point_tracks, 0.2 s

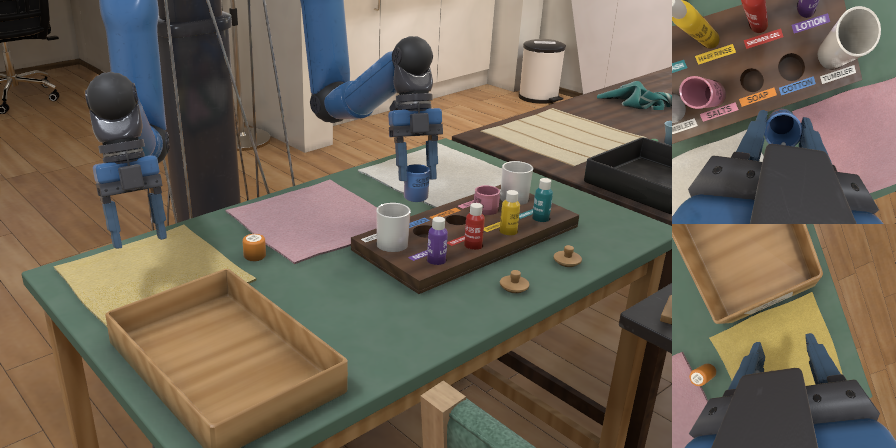R -316 19 1240, 15 98 16, -90 20 -38, 60. L 157 -96 1488, 5 99 10, -99 6 -11, 47. Base. Camera 1458, -1 -89 -46
0: (123.7, 160.8, 1.221)
1: (162.8, 229.8, 1.255)
2: (112.8, 240.0, 1.224)
10: (413.8, 110.3, 1.477)
11: (399.4, 174.1, 1.485)
12: (433.5, 172.1, 1.492)
base: (0.000, 0.000, 0.000)

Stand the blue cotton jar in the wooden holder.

10: (420.3, 116.2, 1.445)
11: (403.9, 180.6, 1.456)
12: (436.4, 180.3, 1.456)
